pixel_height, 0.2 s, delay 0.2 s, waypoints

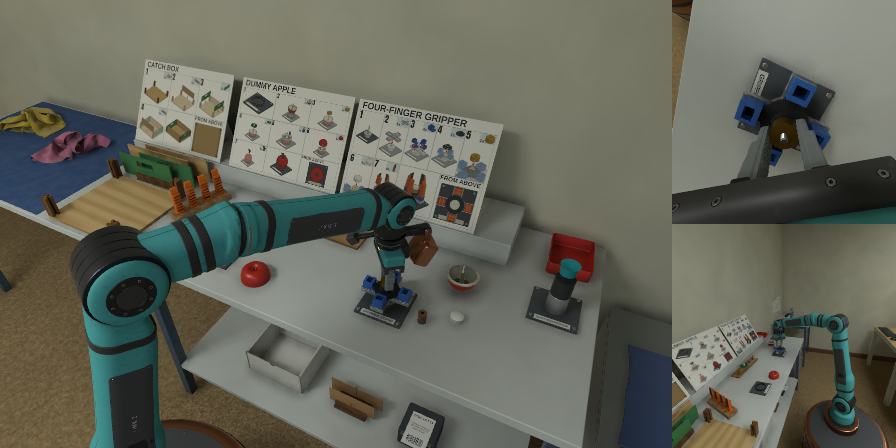R 101 805 813, -1 100 0, -16 0 99, 30. Base. Camera 891, -2 61 79, 100 3 0

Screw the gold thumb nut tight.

R386279086499567500470 B501500500
